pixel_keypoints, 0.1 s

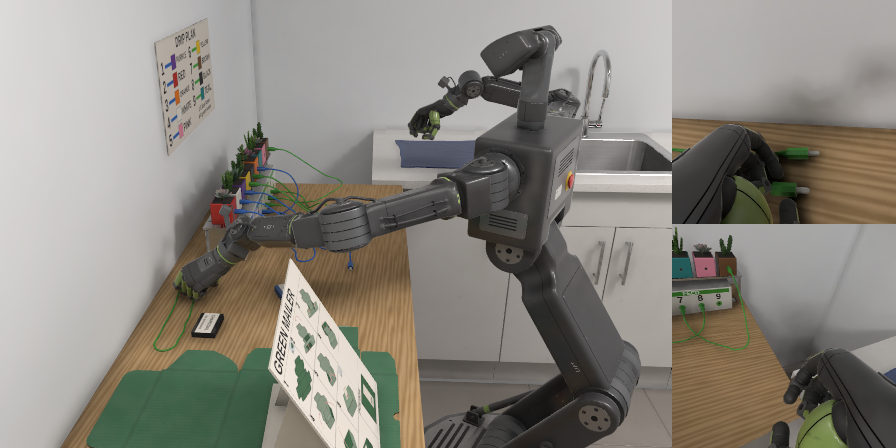R 254 -257 1943, -31 94 11, -66 -30 69, 9, tips 17 30 106, 18 64 108, 7 44 74, -10 40 66, -21 39 60. L -330 159 1516, -19 67 72, 89 -19 41, 11, tips 18 -28 106, 17 -66 107, 6 -43 74, -10 -40 66, -21 -40 60. Base. Camera 764, -1 -91 -41

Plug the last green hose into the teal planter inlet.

R594317500586375498577371502t500500500i500500500m500500500r500500500l500500500 L363553501367599500357602502t500495500i501505500m500500500r500500500l500500500 B500500500
